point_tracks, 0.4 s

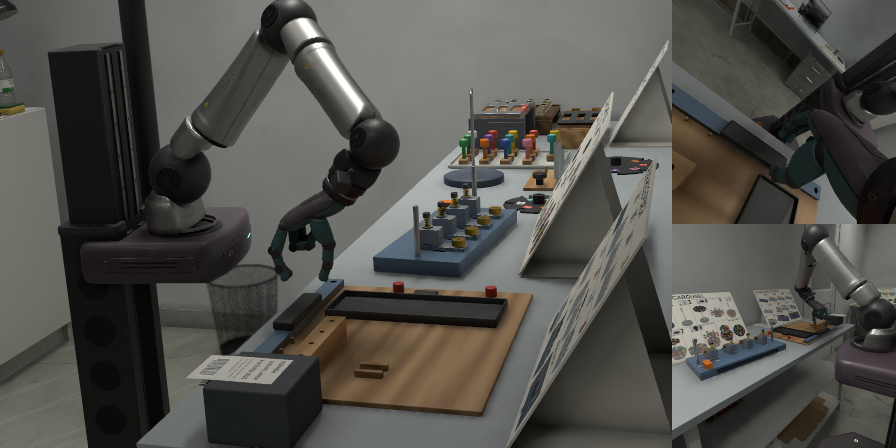R -50 76 1633, 2 96 27, -97 -4 25, 46, tips 15 16 124, 23 77 125, 6 77 125, -10 40 66, -22 39 59. Base. Camera 568, -6 -97 -25
0: (301.0, 197.8, 1.601)
1: (323.5, 272.5, 1.624)
2: (283.8, 270.1, 1.641)
3: (0.015, 0.016, 0.124)
4: (0.023, 0.077, 0.125)
5: (0.006, 0.077, 0.125)
6: (-0.010, 0.040, 0.066)
7: (-0.022, 0.039, 0.059)
base: (0.000, 0.000, 0.000)

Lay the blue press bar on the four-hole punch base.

0: (293.2, 219.7, 1.584)
1: (315.7, 295.4, 1.605)
2: (276.5, 292.0, 1.626)
3: (0.015, 0.017, 0.124)
6: (-0.010, 0.040, 0.065)
7: (-0.021, 0.039, 0.059)
